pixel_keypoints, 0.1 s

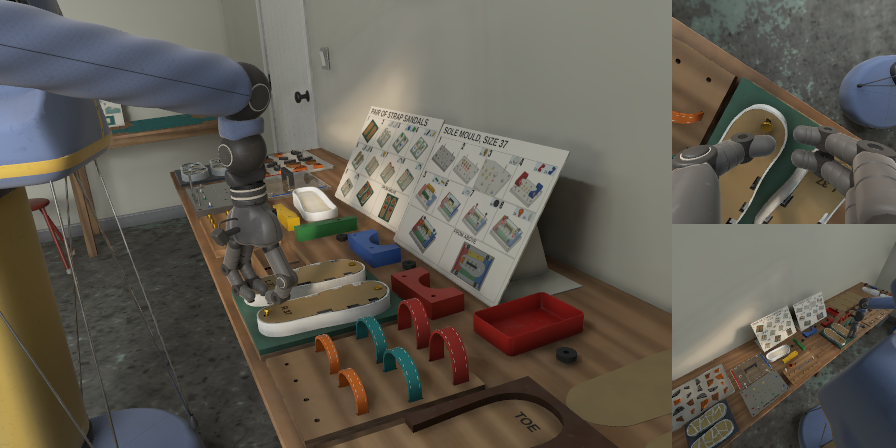R -125 131 1011, 9 94 31, -75 -14 65, 18, tips 0 -21 159, 15 20 160, -15 20 160. Base. Camera 474, -9 -94 -32

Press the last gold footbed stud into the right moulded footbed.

R419519504435619502420609506t500500500i500500500m500500500 B500500500
